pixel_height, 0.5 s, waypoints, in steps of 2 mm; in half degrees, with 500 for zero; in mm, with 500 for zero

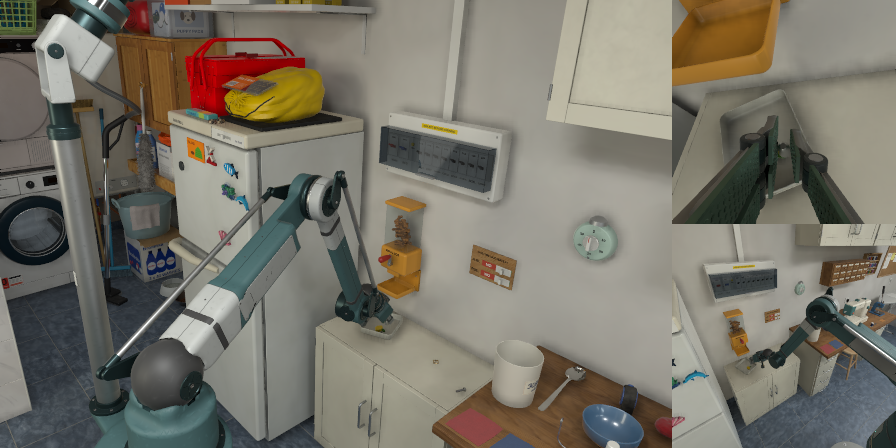R 245 1138 1834, 36 70 62, 68 27 -69, 15. Camera 1845, 1 37 93, 100 -3 0

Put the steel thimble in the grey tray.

R382309345502494499496
